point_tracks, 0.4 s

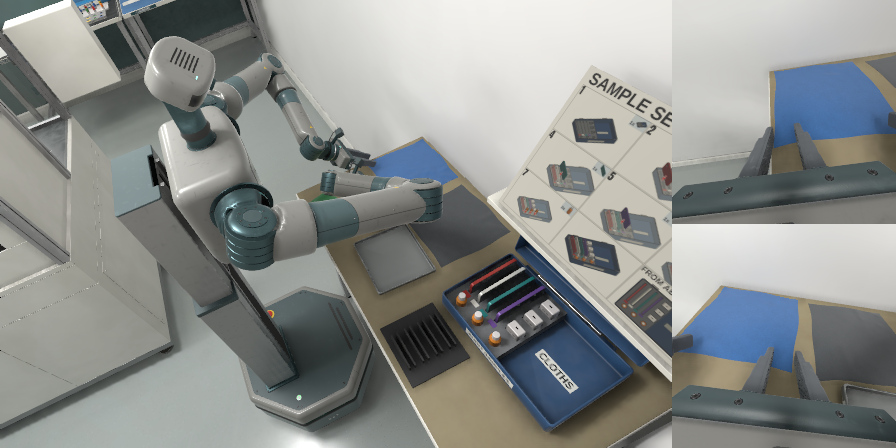R 199 -109 1396, 81 7 58, 40 66 -63, 38. L 127 -243 1534, 81 7 59, 40 66 -63, 38. Base. Camera 1078, -18 -62 -77
0: (365.7, 187.4, 1.327)
1: (388.4, 186.4, 1.414)
2: (396.5, 196.7, 1.378)
10: (343.5, 153.6, 1.463)
11: (372.0, 163.4, 1.516)
12: (365.1, 154.9, 1.552)
base: (0.000, 0.000, 0.000)

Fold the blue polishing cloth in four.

0: (367.1, 189.0, 1.339)
1: (389.7, 187.4, 1.426)
2: (397.8, 197.6, 1.389)
10: (344.0, 155.2, 1.468)
11: (372.9, 164.1, 1.518)
12: (366.0, 155.6, 1.555)
